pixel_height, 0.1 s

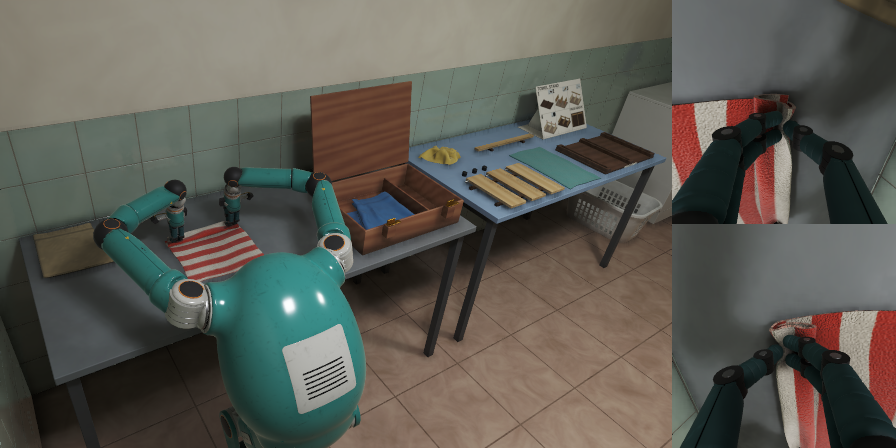R -325 1117 1652, -15 96 25, 51 30 -81, 0, tips 0 -9 147, 12 7 149, -12 9 148. L -502 1117 1530, -17 96 23, -52 -28 80, 0, tips 0 8 147, 12 -10 148, -12 -9 148. Base. Camera 1153, 4 55 83, 100 -8 0

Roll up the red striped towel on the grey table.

R228219039505499503499t500504498i500494498m500494499 L173234037505500503499t500497498i500508499m500508499 B500500500
